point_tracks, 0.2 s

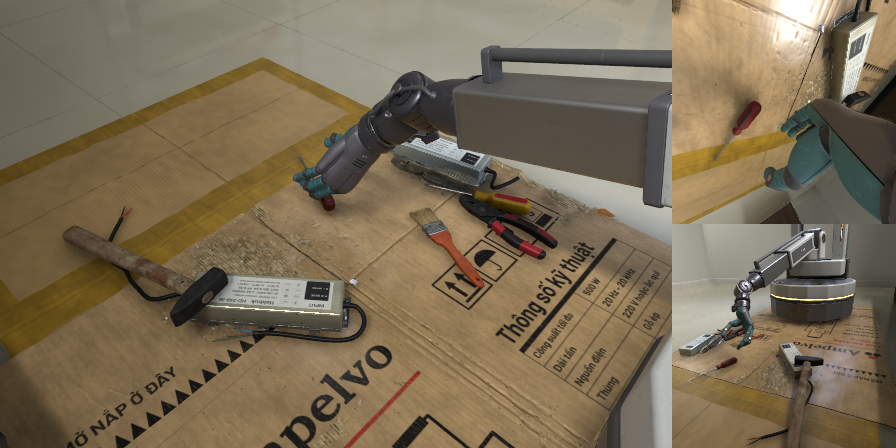R -24 -101 900, -54 -21 81, -37 93 0, 59, tips 15 10 122, 21 85 123, 4 85 123, -13 85 119, -28 87 105. Camera 655, 0 -73 -68
0: (362.7, 172.9, 0.803)
1: (329.7, 141.2, 0.900)
2: (312.4, 184.9, 0.900)
3: (0.015, 0.010, 0.122)
4: (0.021, 0.085, 0.123)
5: (0.004, 0.085, 0.123)
6: (-0.013, 0.085, 0.119)
7: (-0.028, 0.087, 0.105)

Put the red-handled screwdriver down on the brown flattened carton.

0: (357.9, 169.9, 0.802)
1: (332.7, 143.4, 0.908)
2: (310.8, 184.3, 0.902)
3: (0.015, 0.011, 0.122)
5: (0.004, 0.085, 0.122)
6: (-0.013, 0.086, 0.119)
7: (-0.027, 0.087, 0.105)
